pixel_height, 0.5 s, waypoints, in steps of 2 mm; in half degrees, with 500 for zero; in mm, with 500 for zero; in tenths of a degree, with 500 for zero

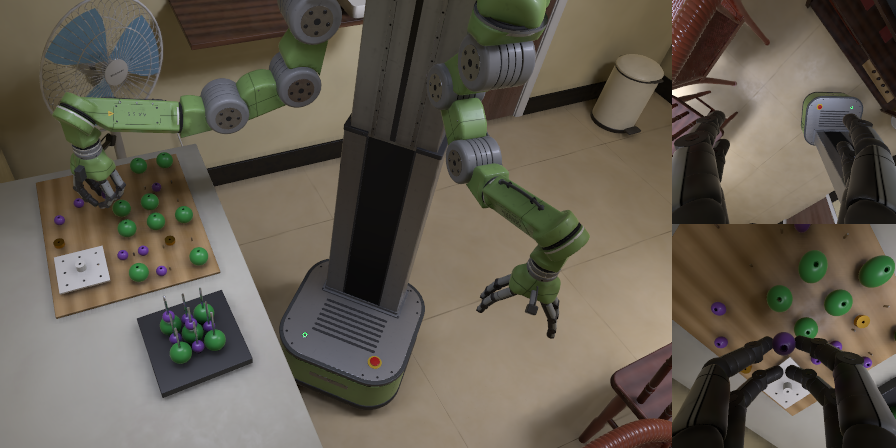R -476 1043 989, 0 100 0, 96 1 -29, 20, tips 18 -18 146, 18 18 147, -18 9 143, -18 -9 143. L 466 1005 688, 0 100 0, -93 0 37, 126, tips 18 74 147, 18 -74 147, -18 -74 147, -18 74 147. Base. Camera 1993, 6 74 67, 100 -8 0

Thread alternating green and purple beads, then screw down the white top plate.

R118230489500501499485t500507498i500490497m500500500r500500500 L517313494500500500500 B500500500
